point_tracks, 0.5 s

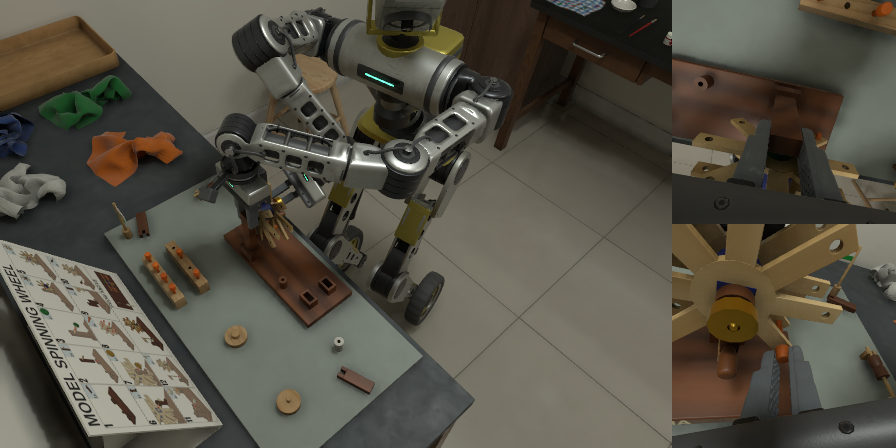R -152 -41 1130, -83 55 6, -55 -84 3, 11. L -178 -14 1034, -4 65 76, -65 -59 48, 25. Base. Camera 938, 2 -64 -77
0: (311.5, 174.2, 1.123)
1: (270.0, 210.2, 1.130)
2: (262.4, 198.6, 1.131)
10: (240.7, 172.9, 0.944)
11: (240.6, 209.8, 1.045)
12: (253.3, 222.8, 1.023)
base: (0.000, 0.000, 0.000)

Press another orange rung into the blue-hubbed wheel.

0: (312.1, 173.9, 1.124)
1: (272.4, 212.4, 1.131)
2: (261.6, 196.0, 1.132)
10: (240.9, 173.8, 0.946)
11: (244.7, 213.6, 1.042)
12: (250.4, 219.4, 1.033)
